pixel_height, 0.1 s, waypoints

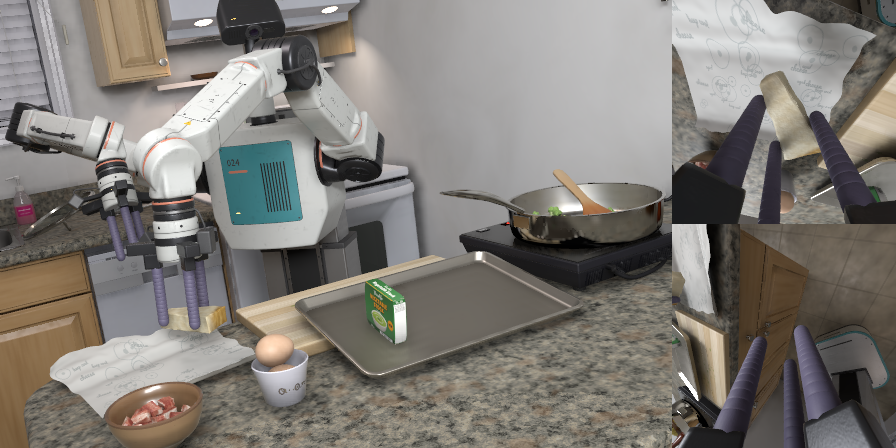R -447 303 1378, 19 90 -40, -97 22 3, 40. L -281 349 1060, -4 100 -8, 53 9 85, 60. Camera 424, -3 21 98, 99 13 0

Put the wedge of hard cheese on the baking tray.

R158248122499499500500 L225288108503490501494
